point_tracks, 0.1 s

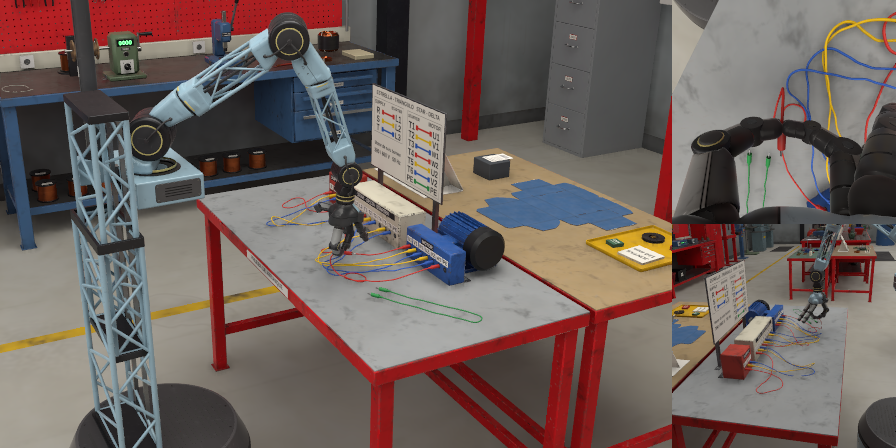R 20 91 2775, -5 92 40, 42 -34 84, 0, tips 0 -14 157, 30 123 159, 0 7 160, -30 122 159. Camera 1222, 0 -93 -38
0: (343.0, 217.1, 2.727)
1: (339.8, 252.4, 2.766)
2: (342.3, 250.1, 2.783)
3: (0.000, -0.014, 0.157)
4: (0.030, 0.123, 0.159)
5: (0.000, 0.007, 0.160)
6: (-0.030, 0.122, 0.159)

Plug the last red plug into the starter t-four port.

0: (345.5, 210.0, 2.786)
1: (342.0, 244.7, 2.824)
2: (343.4, 242.4, 2.842)
3: (0.000, -0.006, 0.153)
4: (0.030, 0.125, 0.157)
5: (0.000, -0.006, 0.152)
6: (-0.030, 0.124, 0.159)
